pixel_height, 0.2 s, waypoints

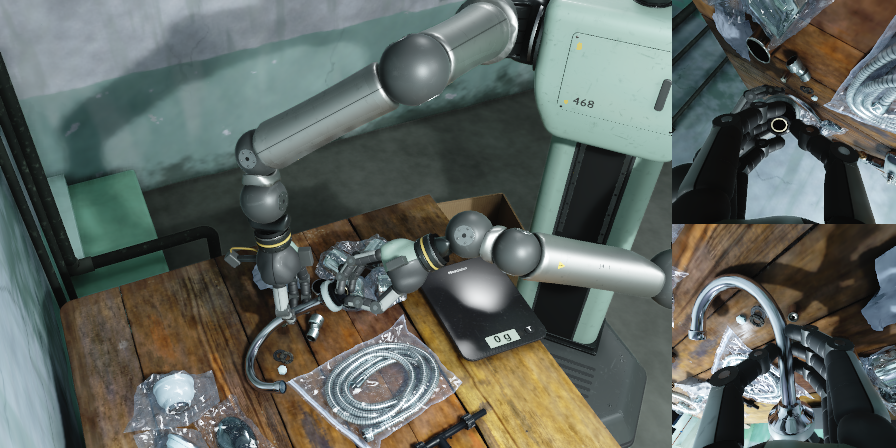R -87 1043 846, 15 97 -19, 12 18 98, 11, tips 0 -15 144, 23 10 146, 0 14 146, -23 11 146. L 15 988 843, -83 56 -3, 35 47 -81, 22, tips 0 15 144, 23 -7 143, 0 -25 147, -23 -5 142. Camera 1111, -1 70 71, 100 1 0

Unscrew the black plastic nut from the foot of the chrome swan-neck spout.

R290309069501500499489t500518492i500497499m500477488r500485492 L349291121543469501485t500481490i500503499m500527491r500500500
